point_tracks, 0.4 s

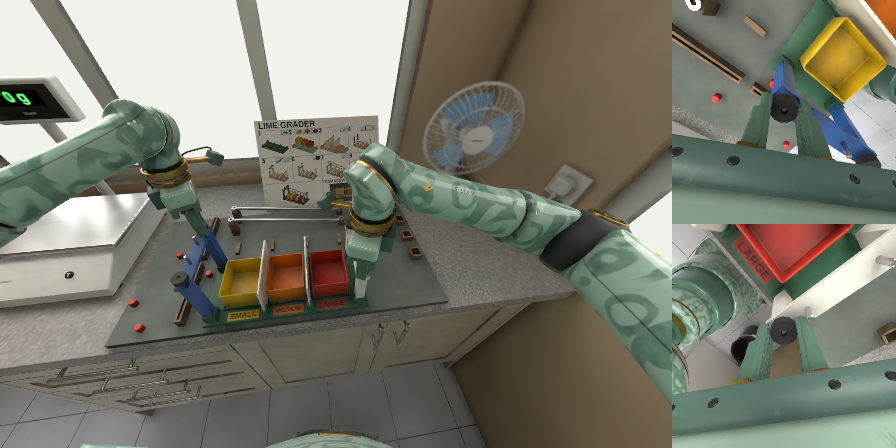R 55 87 453, 0 72 69, 30 -66 69, 25. L -298 6 492, 1 72 69, 54 58 -61, 25. Base. Camera 533, 0 -72 -70
0: (368.7, 223.3, 0.370)
1: (359.9, 275.1, 0.438)
2: (364.7, 257.3, 0.469)
10: (171.8, 178.7, 0.409)
11: (201.3, 231.8, 0.478)
12: (197.8, 219.8, 0.506)
base: (0.000, 0.000, 0.000)

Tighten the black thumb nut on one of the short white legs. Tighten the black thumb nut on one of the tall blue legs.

0: (369.4, 223.3, 0.369)
1: (359.4, 277.0, 0.434)
2: (365.1, 255.1, 0.472)
10: (171.1, 178.0, 0.408)
11: (201.3, 232.8, 0.474)
12: (196.9, 218.2, 0.507)
